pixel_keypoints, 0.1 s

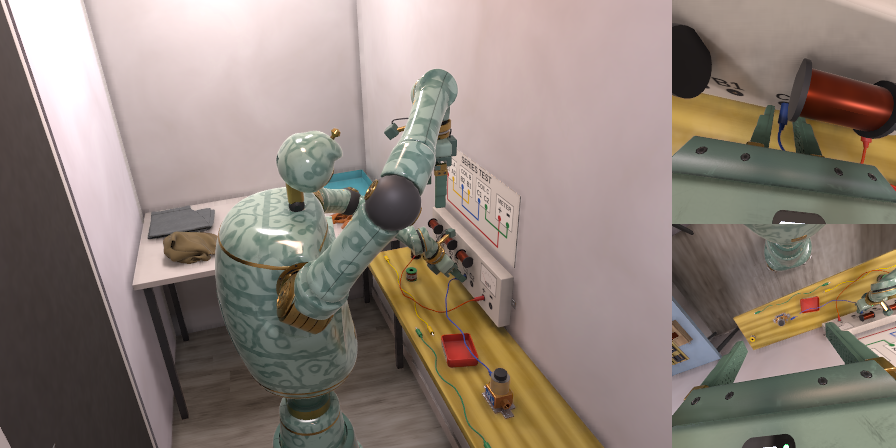R 207 -73 1153, 8 88 46, -8 -46 89, 110. L 399 166 1751, 69 55 48, 25 44 -86, 27. Base. Camera 1072, -8 -88 -46

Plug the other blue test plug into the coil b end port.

R596368500 L596542496622579493615564498 B500500500
